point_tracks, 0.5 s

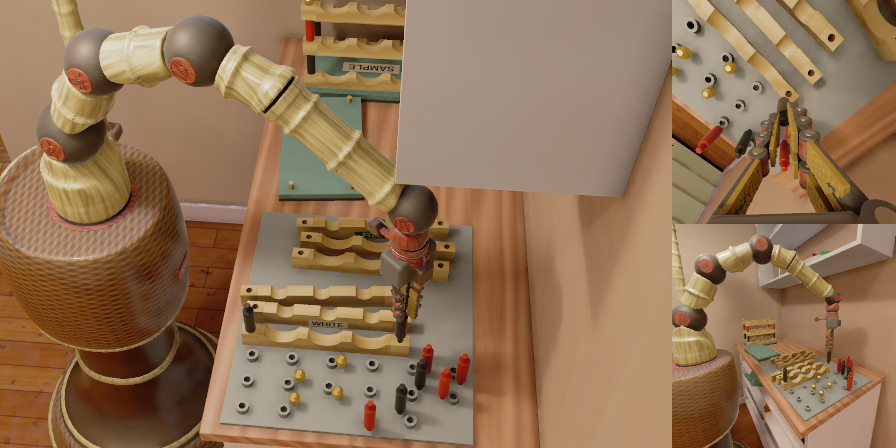R 124 157 1600, 1 66 75, 74 -51 44, 10. Base. Camera 1484, -1 -65 -76
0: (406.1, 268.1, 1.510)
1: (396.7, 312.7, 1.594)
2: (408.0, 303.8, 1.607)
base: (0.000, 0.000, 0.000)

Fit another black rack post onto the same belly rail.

0: (408.6, 267.6, 1.517)
1: (401.2, 310.4, 1.603)
2: (408.8, 304.4, 1.612)
